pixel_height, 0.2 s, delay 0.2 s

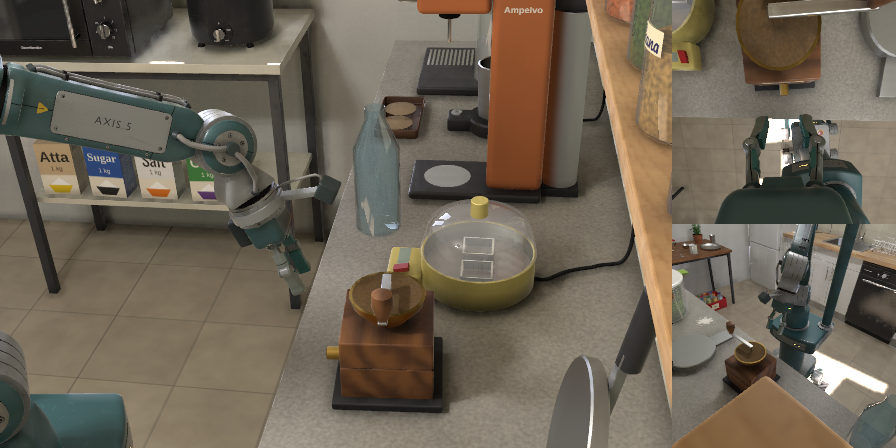R -79 621 893, 39 92 -3, -11 1 -99, 34. Base. Camera 783, -3 52 85, 100 5 0

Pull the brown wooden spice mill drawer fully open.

R306317094500500497502 B500500500
